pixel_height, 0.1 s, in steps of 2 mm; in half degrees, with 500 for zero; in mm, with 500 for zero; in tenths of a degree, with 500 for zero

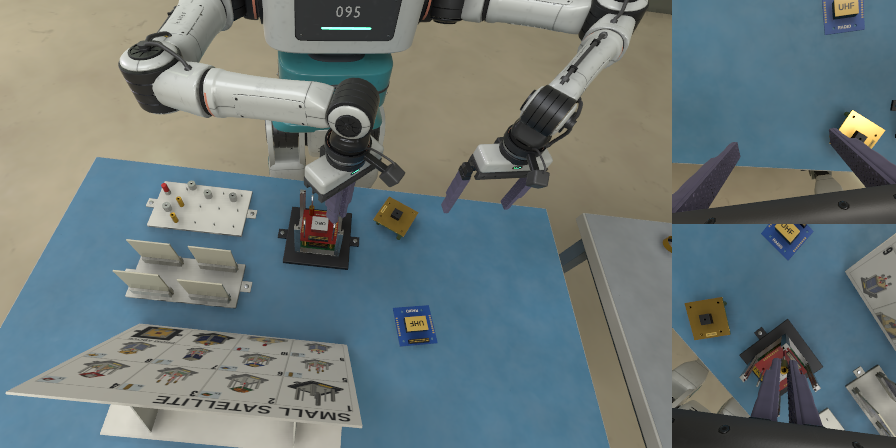R 49 584 373, 0 100 0, -76 0 -65, 11. L 358 615 432, 0 100 0, -99 0 -12, 128. Base. Camera 1603, 7 86 51, 100 -8 0

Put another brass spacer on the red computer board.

R335213507500500500489 L476203494 B500500500
